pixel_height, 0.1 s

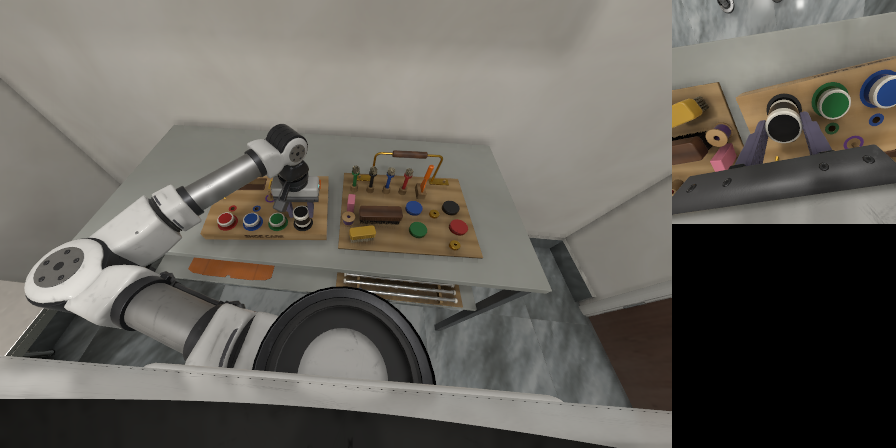R -98 508 382, 0 100 0, -100 0 1, 45. Base. Head 4 56. Camera 597, 0 83 56, 100 0 0

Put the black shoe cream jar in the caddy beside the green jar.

R300212088500500500496 B500500500
